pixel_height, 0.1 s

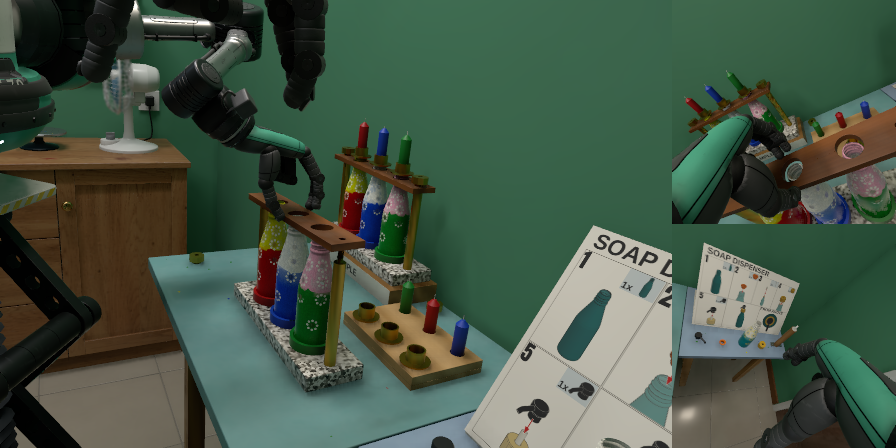R -76 16 299, 0 100 1, 99 0 -14, 96, tips 15 -12 123, 24 105 124, 6 106 125, -10 40 66, -21 39 59. L -40 221 750, 27 96 1, -77 23 -59, 42, tips 12 -19 124, 23 -77 126, 7 -75 127, -10 -43 56, -22 -42 51. Base. Camera 435, 3 31 95, 100 -9 0

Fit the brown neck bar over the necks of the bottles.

R196070419t500500500i499500500m500500500r500500499l499500501 L295209209500499500485t505482497i500500500m499516494r500500500l501501501 B500500500
